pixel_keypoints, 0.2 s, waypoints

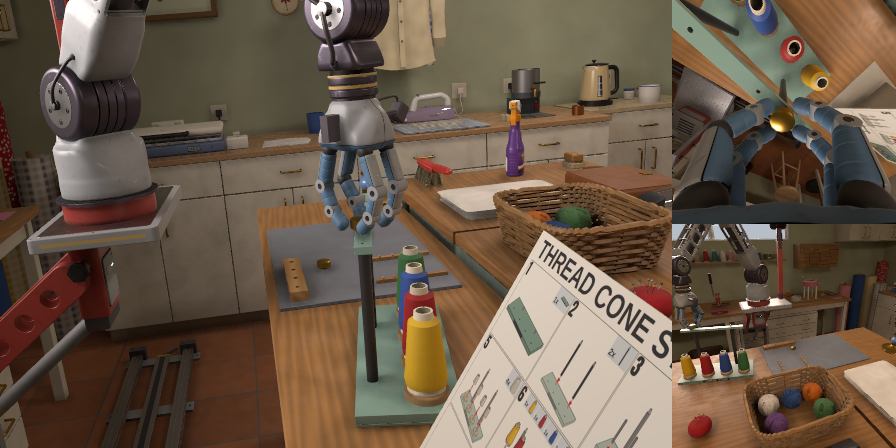R 34 -9 791, 8 96 27, 70 14 -71, 19, tips 18 -18 147, 18 18 146, -18 17 147, -18 -18 147. Base. Camera 458, -8 -96 -27

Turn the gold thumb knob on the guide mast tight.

R518347500509490489542488510t500500500i500500500m500500500r500500499 B500500500
